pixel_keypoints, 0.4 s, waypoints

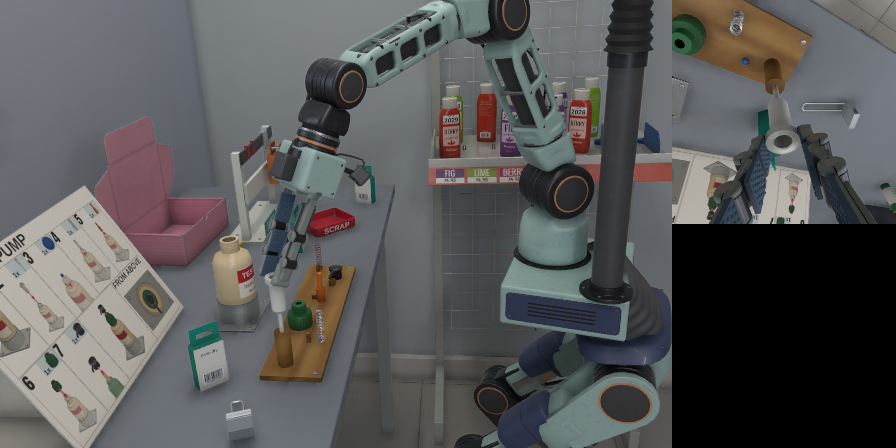R -88 64 943, -31 94 12, 54 28 -80, 30. Base. Camera 574, -7 -93 -37

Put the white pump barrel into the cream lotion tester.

R456368483423480483437493486 B500500500
